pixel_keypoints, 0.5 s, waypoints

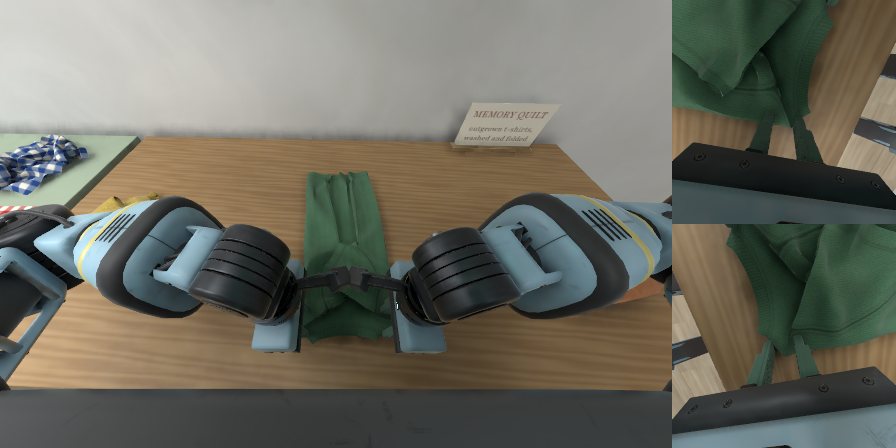R 91 166 384, -13 56 81, 1 -82 57, 28. L -58 165 383, 14 57 81, -1 82 -58, 28. Base. Head 0 52. Camera 1225, 0 -62 -79

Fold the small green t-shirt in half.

R580614513 L441621494464673496467627496 B500500500 E501500
